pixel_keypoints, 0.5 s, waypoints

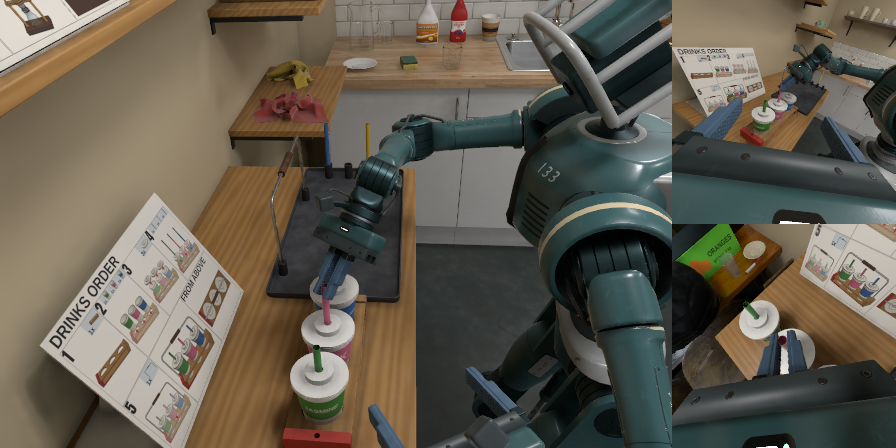R -18 111 922, -42 91 -1, -75 -34 57, 11. L 100 190 595, -37 -37 85, 92 -26 29, 110. Base. Camera 827, -5 -82 -57

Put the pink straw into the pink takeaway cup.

R518527522495626524484616521 B500500500
